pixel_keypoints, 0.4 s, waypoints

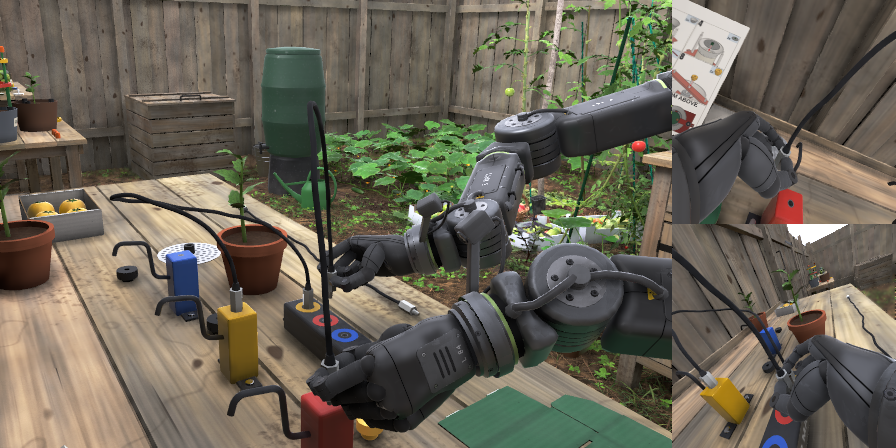R -13 75 749, -77 57 -28, -51 -30 81, 3, tips 15 28 91, 17 49 91, 5 38 52, -8 36 47, -18 35 42. L -12 120 468, -79 28 55, 49 -25 84, 2, tips 14 -28 90, 15 -49 91, 6 -38 52, -9 -36 47, -18 -35 43. Base. Camera 391, 2 -95 -31

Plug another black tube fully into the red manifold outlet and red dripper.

R558505499493591502487583497t501510495i501491495m500499501r500500500l500500500 L615679518489711512478725521t501491496i502510494m500500500r500500500l500500500 B500500500
